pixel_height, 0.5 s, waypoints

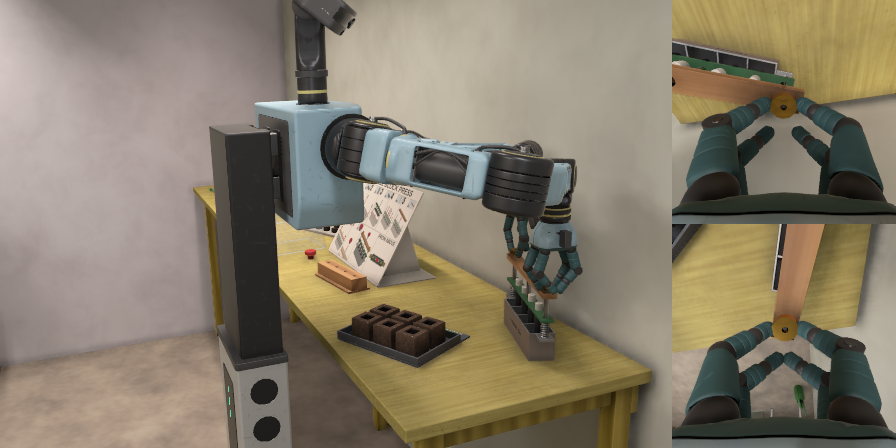R 410 444 1212, 0 100 0, 98 0 19, 19, tips 18 -16 131, 19 19 131, -19 7 126, -19 -8 127. L 425 444 1476, 0 100 0, -18 0 98, 23, tips 19 19 131, 19 -20 131, -19 -19 130, -19 17 131. Base. Camera 622, -1 24 97, 100 4 0

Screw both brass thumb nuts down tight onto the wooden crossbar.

R539284179500640500485t500512495i500480491m500494497r500506497 L521250179499624500481t500479491i500532484m500528487r500473487 B500500500
